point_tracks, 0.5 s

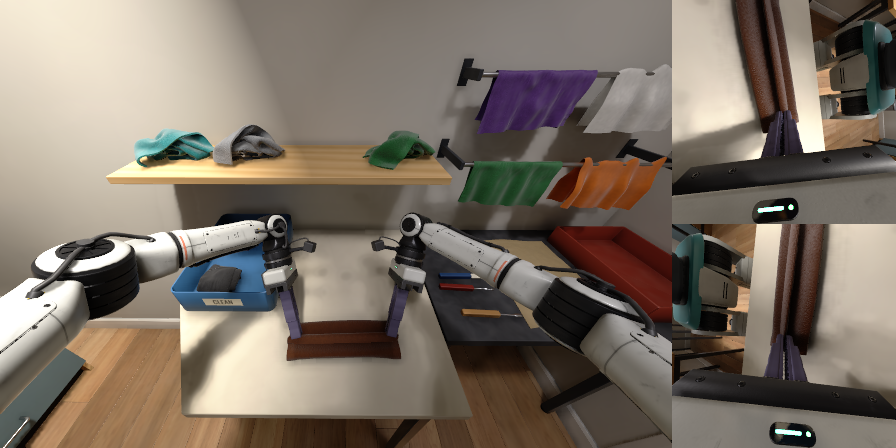R 136 258 548, -23 97 2, 1 -2 100, 4. L -97 261 544, 23 97 2, 0 2 -100, 3. Base. Head 0 38. Camera 576, 0 -79 -61
0: (402.0, 281.1, 0.545)
1: (391.6, 331.0, 0.536)
2: (389.3, 326.2, 0.560)
10: (283.5, 282.6, 0.541)
11: (294.2, 332.8, 0.532)
12: (295.9, 328.1, 0.555)
base: (0.000, 0.000, 0.000)
head: (-0.002, 0.659)

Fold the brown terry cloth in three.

0: (402.2, 281.1, 0.545)
1: (393.2, 333.7, 0.524)
2: (388.5, 323.8, 0.573)
10: (283.5, 282.6, 0.541)
11: (292.9, 336.1, 0.517)
12: (296.8, 325.2, 0.570)
